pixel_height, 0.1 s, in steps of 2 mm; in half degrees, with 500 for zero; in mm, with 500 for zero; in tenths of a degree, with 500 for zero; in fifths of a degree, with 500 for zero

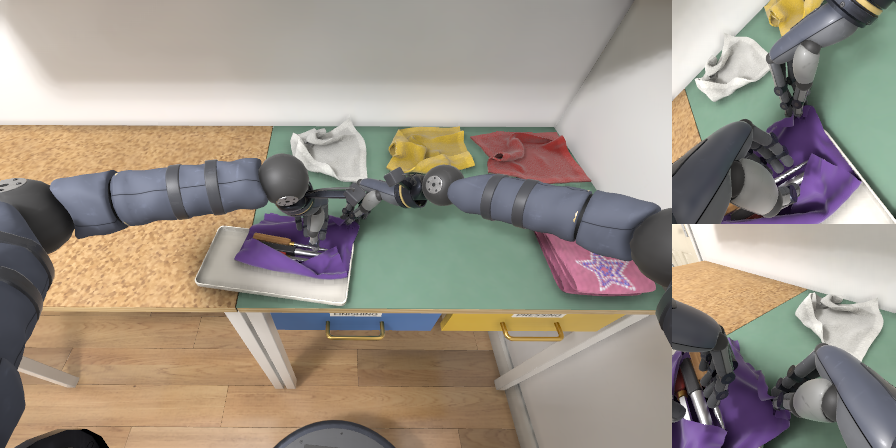R 30 557 454, -56 79 -25, -40 0 92, 0, tips 14 44 125, 22 54 127, 4 53 127, -13 47 122, -27 49 109. L -37 540 382, 2 97 -26, -19 -25 -95, 20, tips 15 -29 125, 21 -64 125, 4 -64 125, -13 -65 122, -27 -67 109. Base. Head 5 52. Camera 1402, 0 79 62, 100 0 0

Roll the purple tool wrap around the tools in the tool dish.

R348217422500498501500t504525490i498483493m501492496l500500500 L321241428497500500501t500500500i500500500m500500500r500500500l500500500 B500500500
